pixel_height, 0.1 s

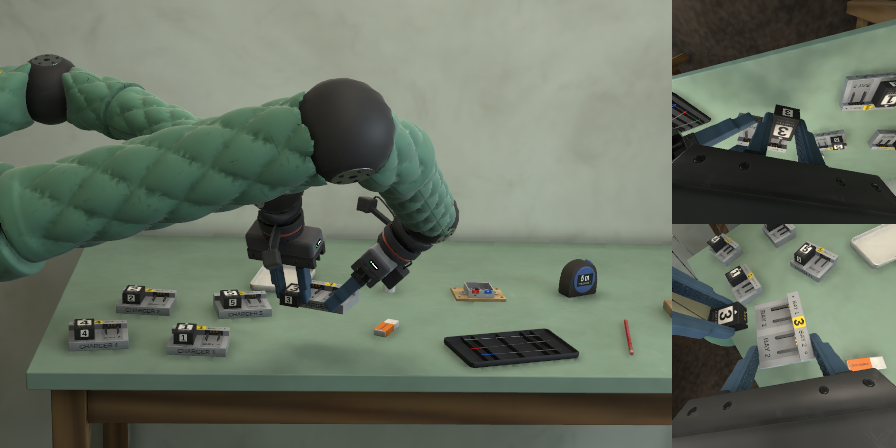R 35 604 1714, -62 74 25, 37 0 93, 69. L -43 584 1669, 15 92 35, -93 0 37, 31. Camera 703, 1 27 96, 100 -4 0

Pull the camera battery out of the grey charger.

R341295100500500500490 L291291121500500500490
